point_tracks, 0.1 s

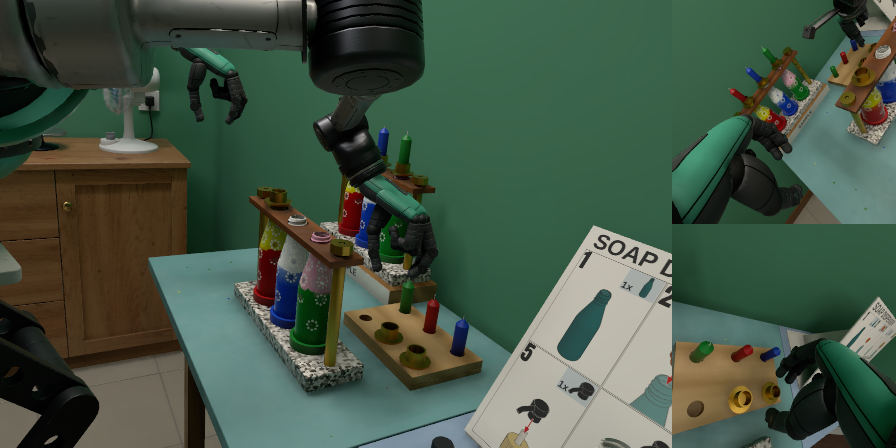R 89 63 779, -11 98 14, 98 14 -16, 38, tips 15 20 125, 24 74 125, 7 73 125, -10 40 66, -22 39 60. L -227 -204 975, -8 94 32, -99 -6 -9, 39, tips 15 -20 125, 24 -74 125, 6 -74 125, -10 -41 66, -22 -39 59. Base. Camera 435, 9 -95 -31
0: (405.3, 185.5, 0.762)
1: (375.3, 262.0, 0.783)
2: (414.1, 267.9, 0.774)
3: (0.015, 0.020, 0.125)
4: (0.024, 0.074, 0.125)
5: (0.007, 0.073, 0.125)
6: (-0.010, 0.040, 0.066)
7: (-0.022, 0.039, 0.060)
10: (214.6, 47.4, 0.937)
11: (198.0, 113.3, 0.973)
12: (230.0, 115.7, 0.978)
13: (0.015, -0.020, 0.125)
14: (0.024, -0.074, 0.125)
15: (0.006, -0.074, 0.125)
16: (-0.010, -0.041, 0.066)
17: (-0.022, -0.039, 0.059)
base: (0.000, 0.000, 0.000)

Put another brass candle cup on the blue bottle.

0: (408.2, 207.8, 0.771)
1: (376.7, 281.5, 0.796)
2: (413.9, 289.9, 0.778)
4: (0.024, 0.074, 0.126)
7: (-0.021, 0.039, 0.059)
10: (214.7, 47.3, 0.937)
11: (198.1, 113.3, 0.973)
12: (230.0, 115.7, 0.978)
13: (0.015, -0.019, 0.125)
14: (0.024, -0.074, 0.126)
17: (-0.021, -0.039, 0.059)
